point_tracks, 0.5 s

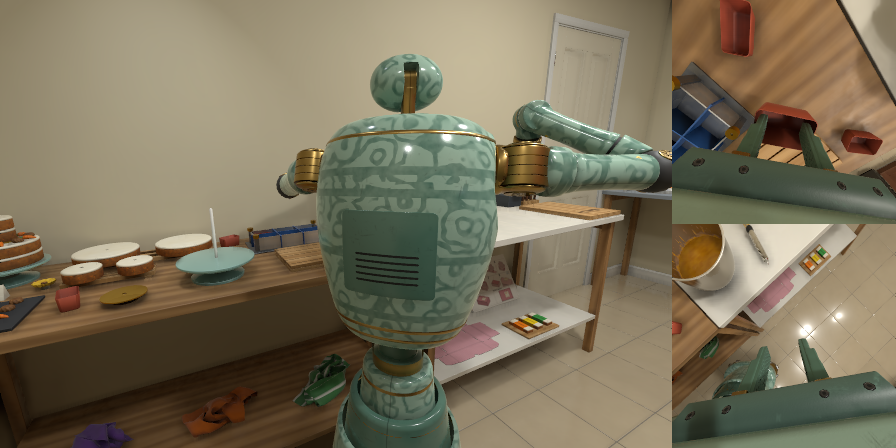R 563 -122 967, 15 80 58, 99 -9 -13, 40. L 57 -56 1321, 3 97 23, 86 9 -50, 45. Base. Camera 1222, -3 -97 -22
0: (524.6, 146.9, 0.898)
1: (506.6, 184.5, 0.971)
2: (527.4, 182.4, 0.963)
10: (348.0, 181.3, 1.294)
11: (355.4, 210.3, 1.305)
12: (341.7, 209.2, 1.338)
base: (0.000, 0.000, 0.000)

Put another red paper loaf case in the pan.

0: (524.4, 146.8, 0.898)
1: (506.5, 184.5, 0.972)
2: (527.3, 182.3, 0.963)
10: (315.9, 181.3, 1.292)
11: (324.8, 209.4, 1.326)
12: (309.2, 210.4, 1.311)
